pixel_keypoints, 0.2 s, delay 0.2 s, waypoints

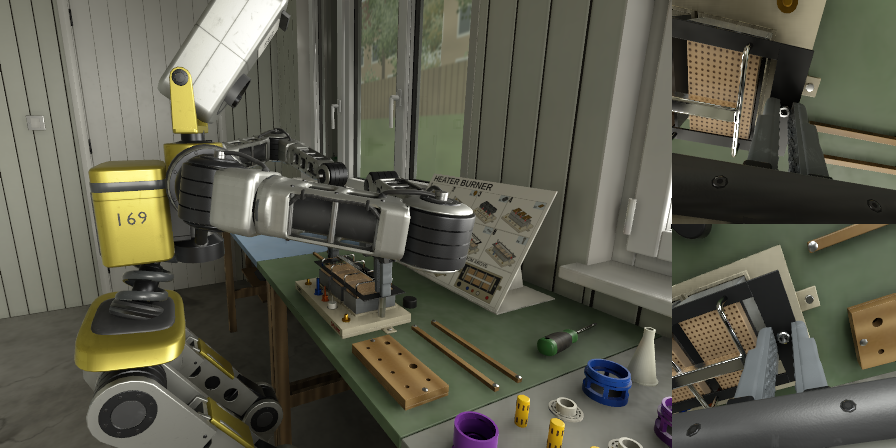R 96 132 800, 3 97 23, 32 21 -92, 14. L -7 81 1016, 0 97 23, -41 -21 89, 9. Base. Camera 398, -1 -97 -23

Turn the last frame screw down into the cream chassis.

R545510500539591494553596506 L496477500497543496496547503 B500500500
